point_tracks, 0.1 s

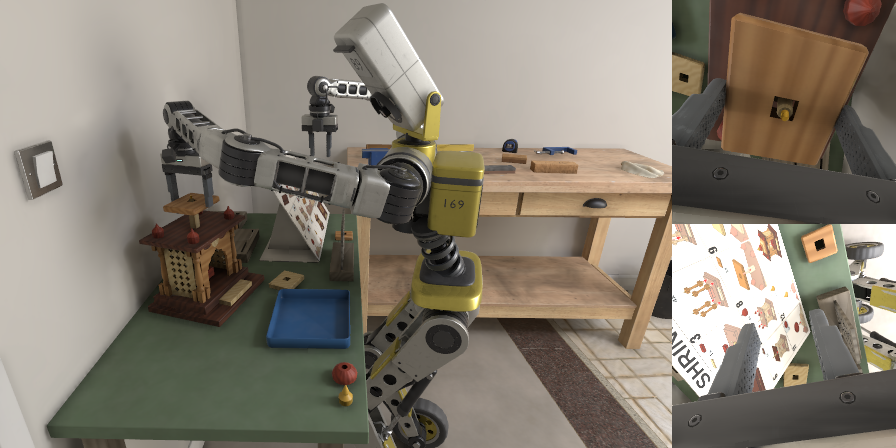R -51 -235 1394, 1 92 39, 99 6 -15, 42. L -362 -59 1063, 0 92 38, -95 -12 29, 90. Base. Camera 633, 0 -92 -39
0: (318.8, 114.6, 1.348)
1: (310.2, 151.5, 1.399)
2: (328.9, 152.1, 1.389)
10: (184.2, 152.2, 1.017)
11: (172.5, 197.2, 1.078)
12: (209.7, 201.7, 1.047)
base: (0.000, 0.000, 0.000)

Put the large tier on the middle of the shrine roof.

0: (318.8, 114.6, 1.348)
1: (310.3, 151.5, 1.399)
2: (328.9, 152.1, 1.389)
10: (184.4, 153.1, 1.017)
11: (174.4, 198.3, 1.078)
12: (208.1, 202.3, 1.049)
